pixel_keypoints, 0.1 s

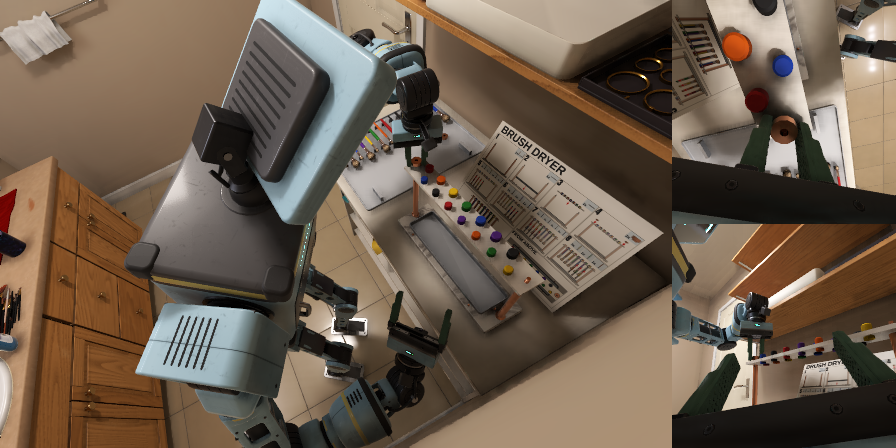R 191 181 699, 14 -96 -24, 82 25 -51, 99. L 209 -165 826, 20 52 83, -98 7 19, 26. Base. Camera 906, -20 -53 -82

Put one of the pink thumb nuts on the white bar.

R574690500 L579350501575404498583404504 B500500500
